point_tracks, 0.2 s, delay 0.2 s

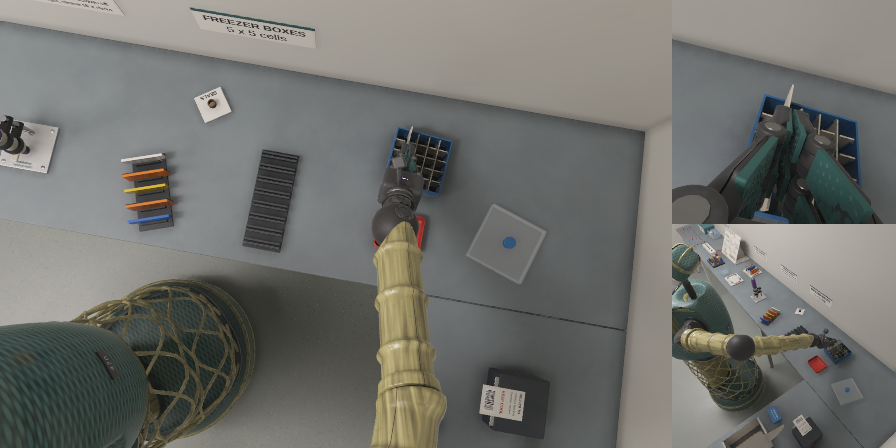R 153 -146 1031, 19 -66 73, 97 25 -2, 1. Camera 1907, 1 -13 -99
0: (399.5, 189.4, 0.944)
1: (399.8, 155.2, 1.031)
2: (409.2, 157.6, 1.031)

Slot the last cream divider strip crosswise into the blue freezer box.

0: (397.8, 192.9, 0.966)
1: (398.6, 158.4, 1.052)
2: (407.3, 160.6, 1.052)
